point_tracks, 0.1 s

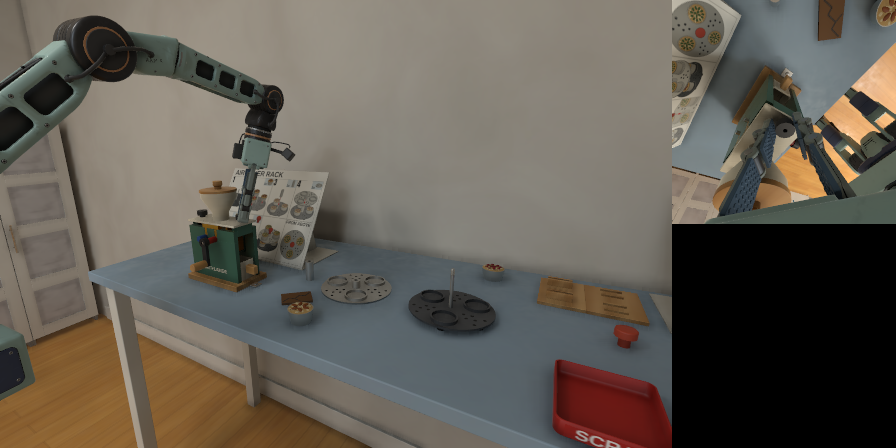R -232 -29 877, -23 96 16, 31 23 -92, 28. Base. Camera 373, -2 -97 -25
0: (251.6, 164.4, 0.857)
1: (242.1, 209.7, 0.899)
2: (243.3, 213.5, 0.855)
base: (0.000, 0.000, 0.000)

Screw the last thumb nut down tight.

0: (251.0, 164.7, 0.850)
1: (243.2, 210.1, 0.894)
2: (241.2, 213.3, 0.858)
